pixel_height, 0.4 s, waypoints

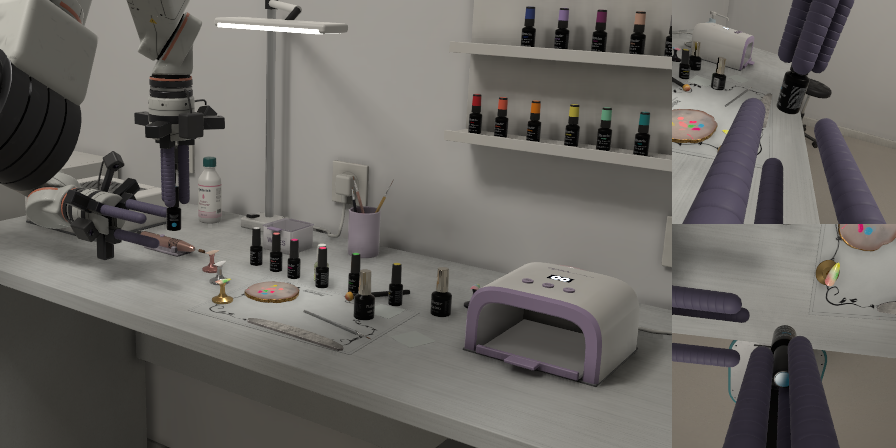R -240 331 1386, 1 100 1, 95 -1 32, 15. L -280 384 1417, 81 0 -58, -51 -50 -70, 44. Camera 501, 1 26 97, 100 -3 0

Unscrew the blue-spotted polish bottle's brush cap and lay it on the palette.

R172197169506500500485 L169229115500500500496
